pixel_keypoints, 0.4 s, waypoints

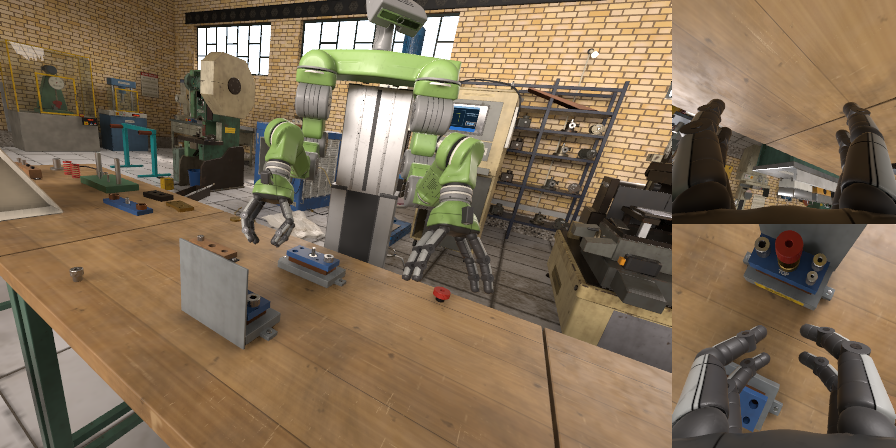R -163 34 696, -15 97 -17, -99 -14 5, 36, tips 18 -26 146, 18 26 147, -18 26 146, -18 -25 146. L 210 105 569, -16 97 -18, 96 20 22, 126, tips 18 75 147, 18 -75 147, -18 -74 147, -18 74 146. Base. Camera 375, 13 -94 -30

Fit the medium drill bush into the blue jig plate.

R379440435370521429352513449r500500500 L616490500t500500500i500500500m500501500r500500500 B500500500
